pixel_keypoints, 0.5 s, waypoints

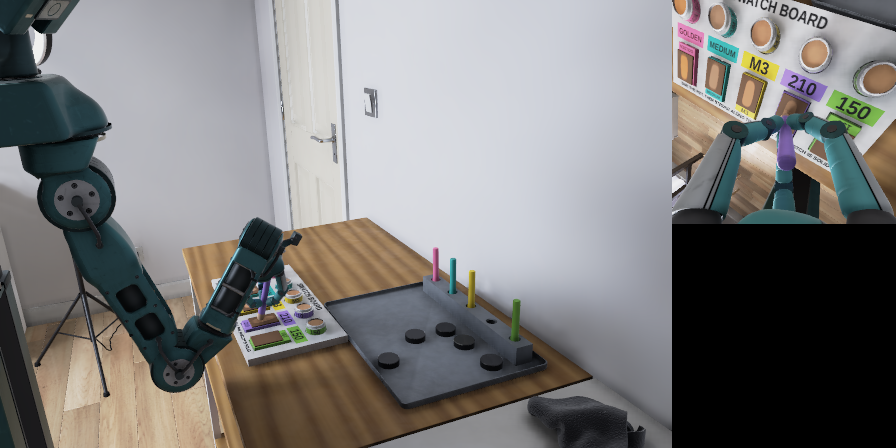R -154 159 1221, -3 76 65, 21 64 -74, 7, tips 0 -9 151, 11 6 152, -12 7 150. Base. Camera 618, -6 -94 -32

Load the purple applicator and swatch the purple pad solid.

R421551499424602501426619497t500518489i475487481m525486482 B500500500
